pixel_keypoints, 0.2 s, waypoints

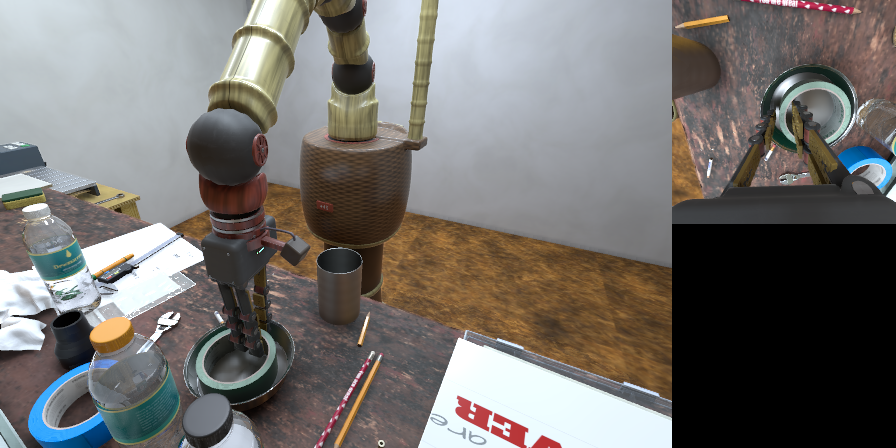R -120 161 493, 0 88 47, -37 43 -82, 26. Camera 1321, 0 -88 -47

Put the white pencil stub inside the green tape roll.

R408548486
